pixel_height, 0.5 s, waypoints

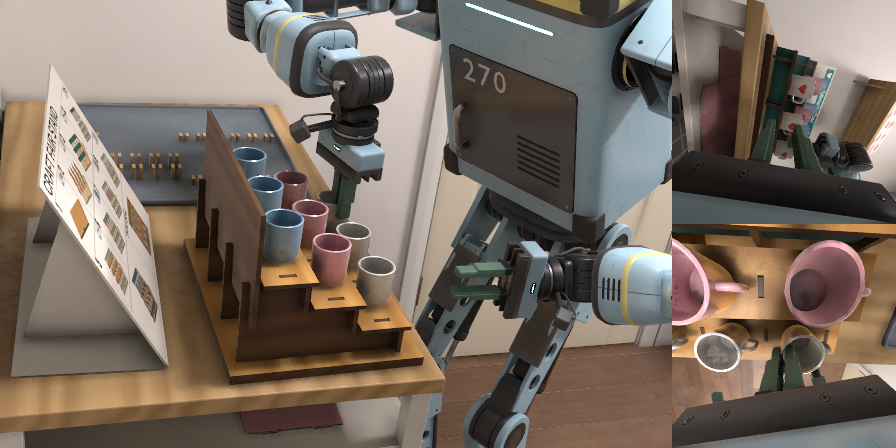R 80 610 1228, -2 100 3, -54 -4 84, 5. L 268 666 1138, -97 -1 -26, 1 -100 1, 24. Base. Camera 724, 5 46 89, 99 -12 0

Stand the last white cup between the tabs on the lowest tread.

R339210110500500500517 L461281058
